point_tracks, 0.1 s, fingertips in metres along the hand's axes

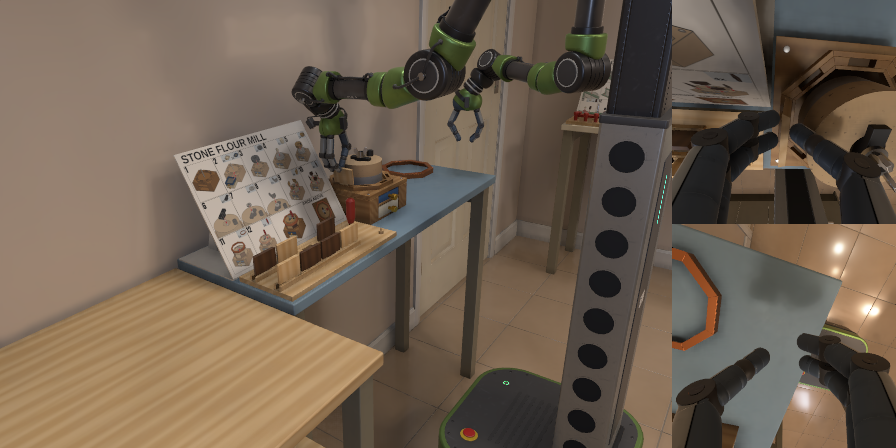R 419 -283 1769, 3 92 38, 96 7 -26, 26, tips 0 -22 146, 12 20 147, -12 21 147. L 6 -160 1485, 12 92 38, 62 -37 69, 9, tips 0 14 145, 12 -12 147, -12 -12 147. Base. Camera 1387, -3 -92 -38
0: (466.6, 98.0, 1.723)
1: (457.3, 135.3, 1.775)
2: (471.7, 135.7, 1.763)
3 thumb: (0.000, -0.022, 0.146)
4 index: (0.012, 0.020, 0.147)
5 middle: (-0.012, 0.021, 0.147)
10: (331.9, 120.3, 1.439)
11: (340.4, 162.4, 1.495)
12: (333.8, 165.5, 1.475)
13 thumb: (0.000, 0.014, 0.145)
14 index: (0.012, -0.012, 0.147)
15 middle: (-0.012, -0.012, 0.147)
base: (0.000, 0.000, 0.000)

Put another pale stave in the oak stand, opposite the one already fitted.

0: (466.6, 98.1, 1.723)
1: (457.3, 135.3, 1.775)
2: (471.8, 135.7, 1.763)
3 thumb: (0.000, -0.023, 0.145)
4 index: (0.012, 0.021, 0.147)
5 middle: (-0.012, 0.022, 0.147)
10: (331.9, 113.9, 1.437)
11: (340.5, 156.2, 1.493)
12: (333.6, 159.4, 1.472)
14 index: (0.012, -0.014, 0.147)
15 middle: (-0.012, -0.013, 0.147)
